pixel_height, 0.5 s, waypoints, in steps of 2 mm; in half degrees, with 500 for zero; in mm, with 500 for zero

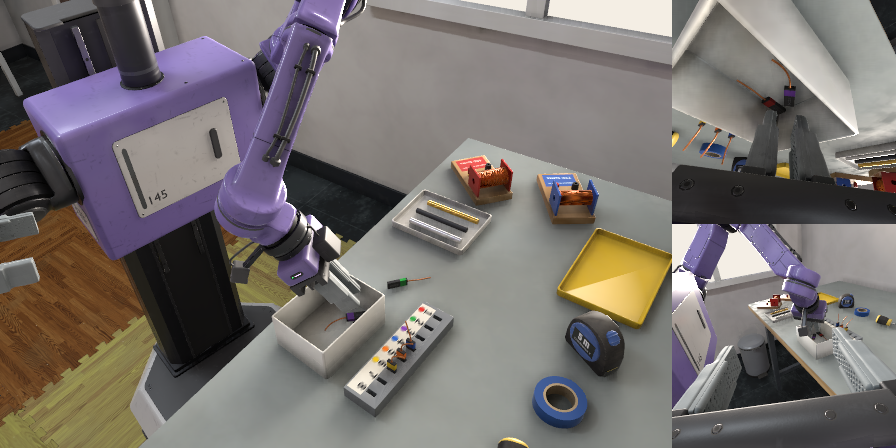R -395 415 477, 90 13 41, 42 -9 -90, 94. L -28 595 540, 53 85 -3, 6 0 100, 17. Camera 1452, -5 65 76, 100 7 0

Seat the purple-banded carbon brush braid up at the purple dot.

R024246519500500500500 L347309411499483500500
